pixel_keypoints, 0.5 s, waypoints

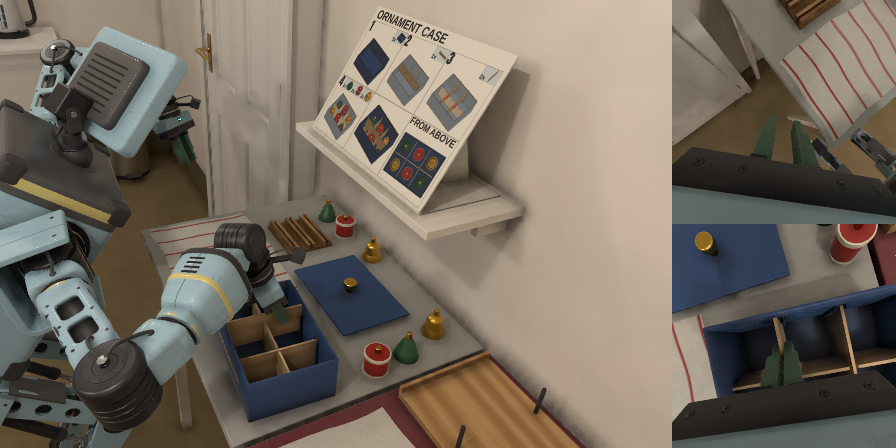R -109 184 1089, 29 73 62, 42 49 -77, 3. L -410 -183 1507, 31 89 34, -36 44 -82, 22. Base. Camera 1587, 7 -85 -52

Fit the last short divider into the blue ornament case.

R423589511441638517448657504 L335339500 B500500500
